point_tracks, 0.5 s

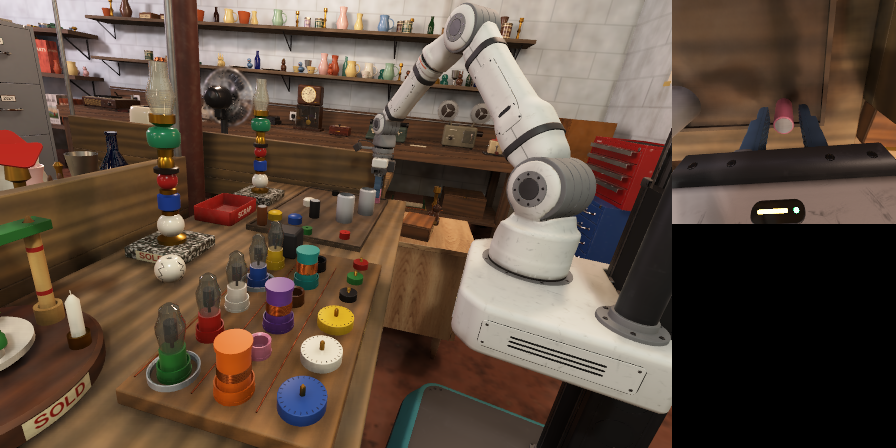R 141 -106 1177, -9 94 34, 25 -31 92, 34. Camera 340, 9 -93 -35
0: (381.1, 156.3, 1.137)
1: (375.3, 193.5, 1.152)
2: (377.5, 189.9, 1.202)

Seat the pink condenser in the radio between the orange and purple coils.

0: (381.1, 156.9, 1.137)
1: (375.4, 193.9, 1.156)
2: (377.4, 190.7, 1.200)
